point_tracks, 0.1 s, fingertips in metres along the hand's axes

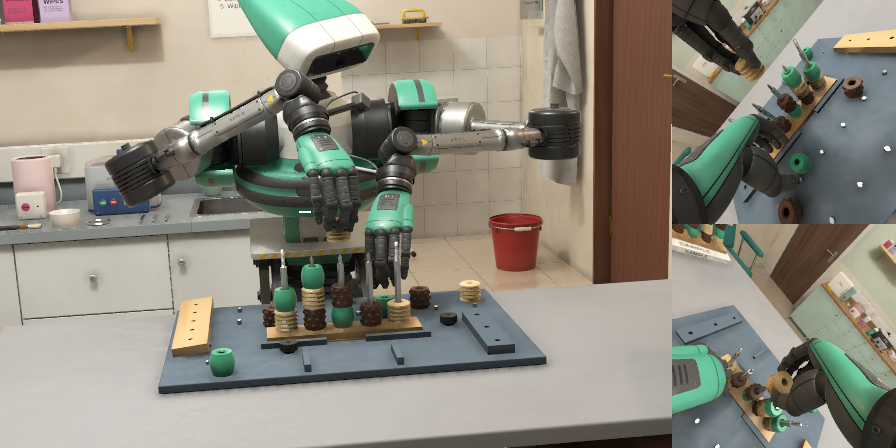R 6 -5 1469, 4 98 20, 42 17 -89, 29, tips 15 24 125, 21 68 126, 4 69 126, -12 63 122, -27 65 109. L 76 84 1581, 6 97 22, 25 -22 94, 46, tips 15 -16 124, 21 -77 126, 4 -77 125, -13 -78 122, -28 -80 110. Base. Camera 490, -5 -98 -20
0: (335.4, 141.5, 1.445)
1: (332.0, 217.0, 1.491)
2: (345.6, 222.3, 1.447)
3 thumb: (0.015, 0.024, 0.125)
4 index: (0.021, 0.068, 0.126)
5 middle: (0.004, 0.069, 0.126)
6 ring: (-0.012, 0.063, 0.122)
7 little: (-0.027, 0.065, 0.109)
10: (377.6, 202.4, 1.555)
11: (385.2, 268.4, 1.612)
12: (377.0, 279.4, 1.550)
13 thumb: (0.015, -0.016, 0.124)
14 index: (0.021, -0.077, 0.126)
15 middle: (0.004, -0.077, 0.125)
16 ring: (-0.013, -0.078, 0.122)
17 little: (-0.028, -0.080, 0.110)
base: (0.000, 0.000, 0.000)

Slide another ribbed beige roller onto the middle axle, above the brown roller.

0: (335.2, 141.7, 1.445)
1: (332.3, 217.4, 1.489)
2: (344.8, 222.3, 1.449)
3 thumb: (0.015, 0.027, 0.124)
4 index: (0.021, 0.067, 0.125)
5 middle: (0.004, 0.067, 0.125)
7 little: (-0.027, 0.066, 0.109)
10: (378.1, 212.3, 1.559)
11: (385.6, 278.0, 1.615)
12: (377.4, 289.2, 1.553)
14 index: (0.021, -0.078, 0.126)
